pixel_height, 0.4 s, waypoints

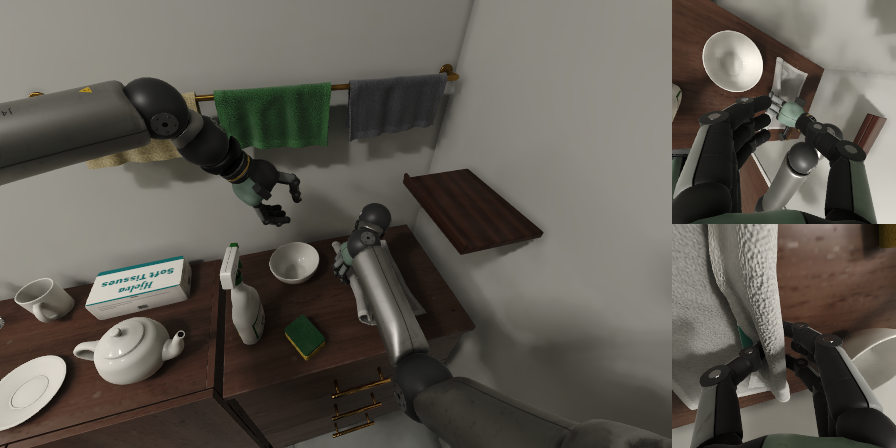R 32 652 502, -26 96 6, -94 -24 -25, 24, tips 0 -26 144, 23 1 146, 0 16 146, -23 2 147. L -109 386 490, 43 83 36, 72 -55 42, 30, tips 0 24 145, 23 -23 147, 0 -23 147, -23 -23 147. Base. Head -8 42. Camera 706, 0 67 74, 100 0 0

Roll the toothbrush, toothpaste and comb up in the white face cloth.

R347272054494500520485t500505499i500497499m500501500r500496498 L287204320500500500501t500501501i500500500m500500500r500499500 B500500500
